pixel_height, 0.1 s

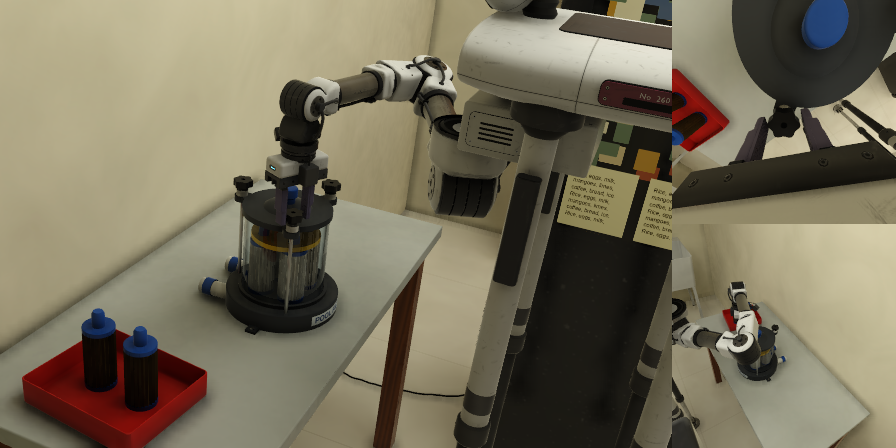R -23 620 1311, -1 100 1, 77 0 64, 47. Base. Camera 880, 4 43 90, 100 -9 0

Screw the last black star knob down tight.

R292214260500441500500
